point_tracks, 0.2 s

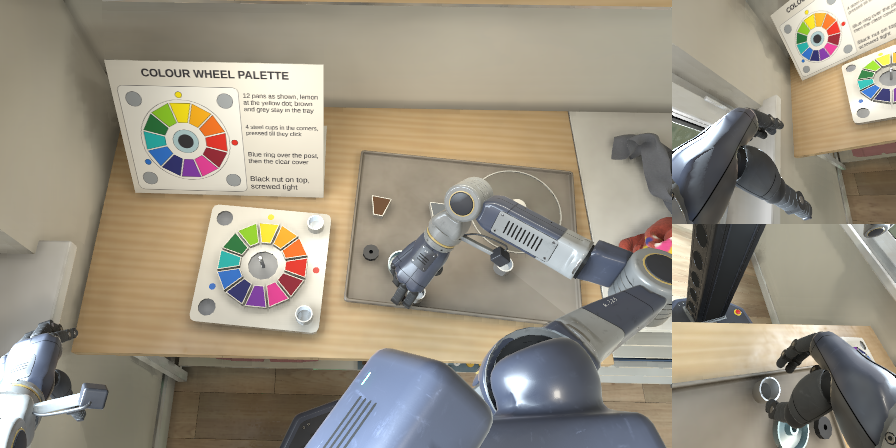R 156 128 1074, 0 42 91, -70 65 -30, 44, tips 15 17 124, 24 76 126, 7 76 125, -10 40 66, -21 39 59. L -375 211 778, 1 42 91, 33 86 -39, 96, tips 15 12 123, 21 -106 124, 4 -106 125, -13 -107 122, -28 -104 102. Base. Camera 1847, 0 -41 -91
0: (423.6, 266.9, 0.965)
1: (425.1, 277.0, 1.084)
2: (403.8, 299.4, 1.064)
3: (0.015, 0.017, 0.124)
4: (0.024, 0.076, 0.126)
5: (0.007, 0.076, 0.125)
6: (-0.010, 0.040, 0.066)
7: (-0.021, 0.039, 0.059)
10: (28.3, 355.0, 0.669)
11: (77.6, 412.1, 0.755)
12: (66.3, 333.3, 0.801)
13: (0.015, 0.012, 0.123)
14: (0.021, -0.106, 0.124)
15: (0.004, -0.106, 0.125)
16: (-0.013, -0.107, 0.122)
17: (-0.028, -0.104, 0.102)
base: (0.000, 0.000, 0.000)

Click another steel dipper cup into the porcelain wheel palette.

0: (427.7, 266.4, 0.967)
1: (428.8, 276.3, 1.086)
2: (407.6, 298.6, 1.067)
5: (0.007, 0.077, 0.125)
6: (-0.010, 0.040, 0.065)
10: (28.1, 355.1, 0.669)
11: (77.3, 412.1, 0.755)
12: (66.1, 333.3, 0.801)
